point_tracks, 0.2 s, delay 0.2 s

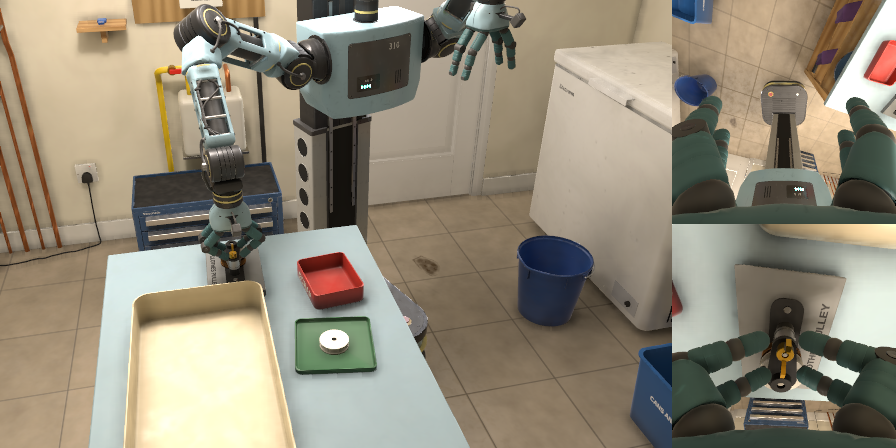R -218 70 1421, 0 86 52, -95 16 -27, 22, tips 19 -19 110, 19 19 109, -19 19 109, -19 -20 109. L 311 -333 1405, 0 86 52, -84 28 -47, 112, tips 19 66 131, 19 -66 131, -19 -66 131, -19 66 131. Base. Camera 859, 0 -86 -52
0: (228.1, 206.8, 1.359)
1: (242.5, 253.8, 1.427)
2: (223.0, 257.3, 1.415)
3: (0.019, -0.019, 0.110)
4: (0.019, 0.019, 0.109)
5: (-0.019, 0.019, 0.109)
6: (-0.019, -0.020, 0.109)
10: (488.8, 7.1, 1.343)
11: (458.6, 70.7, 1.375)
12: (504.5, 60.0, 1.436)
13: (0.019, 0.066, 0.131)
14: (0.019, -0.066, 0.131)
15: (-0.019, -0.066, 0.131)
16: (-0.019, 0.066, 0.131)
base: (0.000, 0.000, 0.000)

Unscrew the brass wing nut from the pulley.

0: (228.3, 206.6, 1.360)
1: (239.3, 254.6, 1.424)
2: (226.5, 256.1, 1.419)
3: (0.019, -0.011, 0.109)
4: (0.019, 0.012, 0.109)
5: (-0.019, 0.011, 0.109)
6: (-0.019, -0.012, 0.109)
10: (488.7, 7.0, 1.344)
11: (458.5, 70.6, 1.375)
12: (504.4, 60.0, 1.436)
